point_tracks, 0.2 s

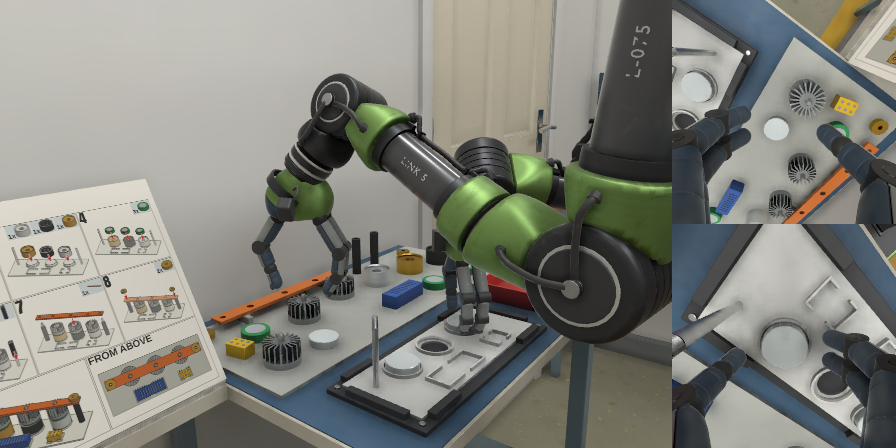R 193 135 848, 3 97 24, 12 24 -97, 70, tips 0 -44 146, 12 43 147, -12 43 146. L -45 76 747, 3 97 24, -97 -3 24, 60, tips 0 39 145, 12 -38 147, -12 -38 147. Base. Camera 375, -4 -97 -24
0: (462.1, 235.5, 0.819)
1: (451.0, 300.0, 0.891)
2: (470.7, 322.8, 0.804)
3: (0.000, -0.044, 0.146)
4: (0.012, 0.043, 0.147)
5: (-0.012, 0.043, 0.146)
10: (298.0, 191.6, 0.719)
11: (274.2, 277.1, 0.757)
12: (330.6, 280.4, 0.737)
13: (0.000, 0.039, 0.145)
14: (0.012, -0.038, 0.147)
15: (-0.012, -0.038, 0.147)
base: (0.000, 0.000, 0.000)

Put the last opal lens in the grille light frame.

0: (457.0, 218.8, 0.838)
1: (446.6, 283.3, 0.910)
2: (465.3, 303.7, 0.823)
10: (305.8, 210.4, 0.747)
11: (282.5, 292.2, 0.785)
12: (337.6, 295.1, 0.767)
13: (0.000, 0.040, 0.145)
